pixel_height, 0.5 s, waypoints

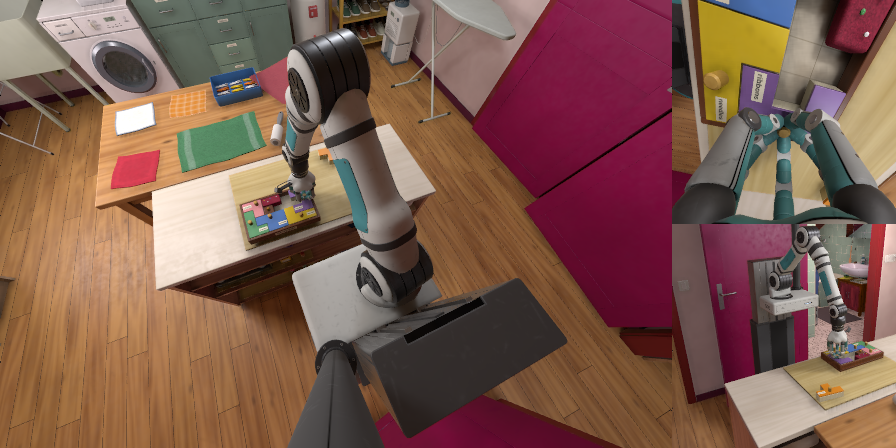R -131 798 516, -1 100 -1, 30 1 95, 10, tips 0 -13 145, 12 -4 145, 8 11 145, -8 10 145, -13 -4 145. Base. Camera 869, 0 90 43, 100 0 0

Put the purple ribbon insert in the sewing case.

R304194072500500500521t500487500i512496500m507511500r493511500l488496500 B500500500
